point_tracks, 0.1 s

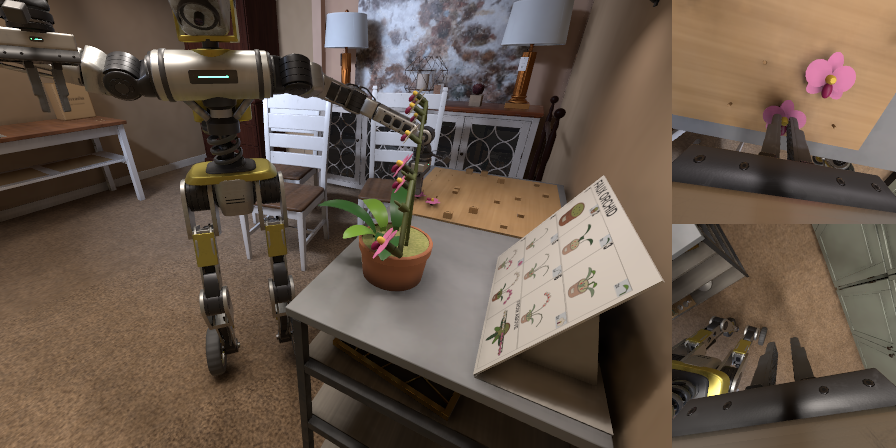R -532 -225 595, 4 94 34, -70 26 -66, 19. L 315 -127 1206, 0 89 46, -48 40 -78, 10. Base. Camera 1244, 0 -89 -46
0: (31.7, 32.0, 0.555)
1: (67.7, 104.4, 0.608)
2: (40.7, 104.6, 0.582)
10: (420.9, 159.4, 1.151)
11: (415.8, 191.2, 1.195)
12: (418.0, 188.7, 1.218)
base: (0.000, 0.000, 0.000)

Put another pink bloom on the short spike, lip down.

0: (31.9, 31.9, 0.555)
1: (67.8, 104.3, 0.608)
2: (40.9, 104.5, 0.582)
10: (421.1, 158.1, 1.149)
11: (416.3, 189.6, 1.196)
12: (417.8, 188.0, 1.212)
